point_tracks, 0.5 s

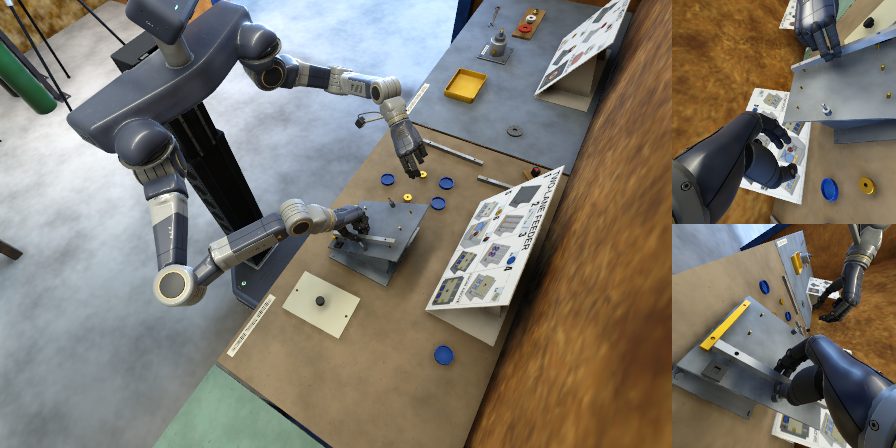R 67 32 1009, 52 65 56, 56 -75 35, 7, tips 14 35 124, 25 56 126, 6 58 125, -10 43 56, -22 42 51. L 227 -159 1051, 50 66 56, 3 -66 75, 30, tips 15 -24 124, 24 -69 125, 6 -70 125, -10 -40 66, -22 -39 60. Base. Camera 1008, -10 -53 -84
0: (336.7, 205.4, 0.942)
1: (356.4, 238.0, 1.004)
2: (361.6, 230.7, 1.014)
3: (0.014, 0.035, 0.124)
4: (0.025, 0.056, 0.126)
5: (0.006, 0.058, 0.125)
6: (-0.010, 0.043, 0.056)
7: (-0.022, 0.042, 0.051)
10: (396.2, 135.7, 0.985)
11: (411.9, 163.8, 1.070)
12: (414.2, 173.2, 1.032)
13: (0.015, -0.024, 0.124)
14: (0.024, -0.069, 0.125)
15: (0.006, -0.070, 0.125)
16: (-0.010, -0.040, 0.066)
17: (-0.022, -0.039, 0.060)
base: (0.000, 0.000, 0.000)

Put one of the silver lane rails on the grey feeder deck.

0: (338.7, 208.4, 0.949)
1: (359.0, 239.7, 1.012)
2: (362.8, 234.2, 1.019)
3: (0.016, 0.053, 0.118)
4: (0.023, 0.047, 0.123)
5: (0.005, 0.050, 0.122)
6: (-0.011, 0.042, 0.056)
10: (396.1, 135.7, 0.984)
11: (411.9, 163.8, 1.070)
12: (414.1, 173.2, 1.032)
15: (0.007, -0.070, 0.125)
16: (-0.010, -0.040, 0.065)
17: (-0.021, -0.039, 0.060)
